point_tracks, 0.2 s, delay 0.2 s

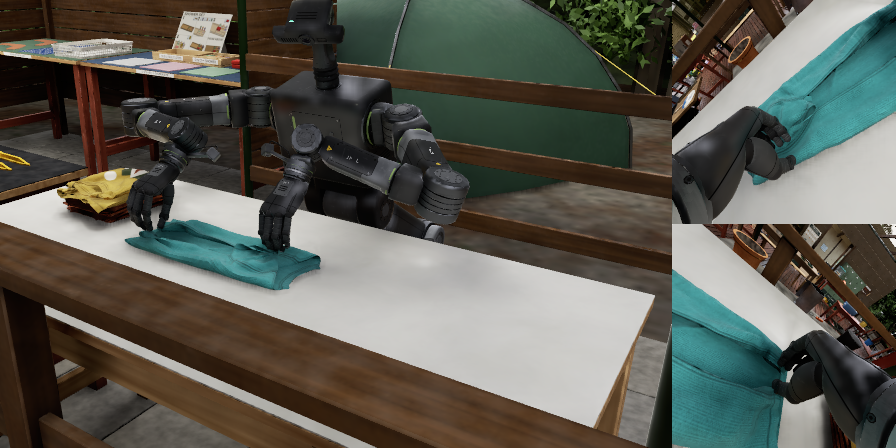R -412 0 1545, -11 97 21, -54 12 -83, 22, tips 15 29 124, 21 65 125, 4 65 125, -13 66 122, -28 68 109. L -126 37 1463, 1 92 39, 55 -33 77, 22, tips 15 -29 124, 21 -65 125, 4 -65 125, -13 -66 122, -28 -67 109. Base. Camera 600, 1 -93 -36
0: (156.2, 170.8, 1.519)
1: (160.4, 221.9, 1.562)
2: (146.5, 224.2, 1.528)
3: (0.015, 0.029, 0.124)
4: (0.021, 0.065, 0.125)
5: (0.004, 0.065, 0.125)
6: (-0.013, 0.066, 0.122)
7: (-0.028, 0.068, 0.109)
10: (273.9, 187.9, 1.416)
11: (282.2, 237.0, 1.479)
12: (270.3, 243.8, 1.448)
13: (0.015, -0.029, 0.124)
14: (0.021, -0.065, 0.125)
15: (0.004, -0.065, 0.125)
16: (-0.013, -0.066, 0.122)
17: (-0.028, -0.067, 0.109)
base: (0.000, 0.000, 0.000)

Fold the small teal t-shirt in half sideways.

0: (157.7, 167.2, 1.520)
1: (163.3, 217.6, 1.568)
2: (149.1, 220.6, 1.532)
4: (0.021, 0.066, 0.125)
5: (0.004, 0.066, 0.125)
6: (-0.013, 0.067, 0.122)
10: (274.2, 184.9, 1.421)
11: (283.9, 233.0, 1.487)
12: (271.6, 240.6, 1.455)
13: (0.015, -0.028, 0.124)
14: (0.021, -0.066, 0.125)
15: (0.004, -0.066, 0.125)
17: (-0.028, -0.068, 0.109)
